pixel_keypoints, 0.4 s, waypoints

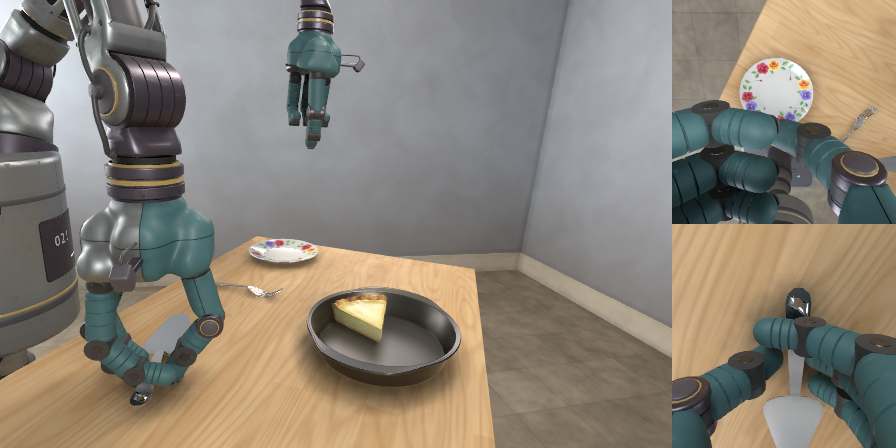R -237 189 525, -5 96 27, -98 1 -20, 21, tips 0 -16 232, 37 -13 213, 0 33 236, -37 39 235. L -61 -213 950, -6 96 27, 23 27 -93, 0, tips 0 0 232, 37 -18 173, 0 -18 173, -37 -18 173. Camera 365, 5 -96 -27

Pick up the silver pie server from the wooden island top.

R320586501335706497318708505t500500500i500500501m500491502r500500500 L476293500475370500474369500t500500500i500500501m500500500r500500501
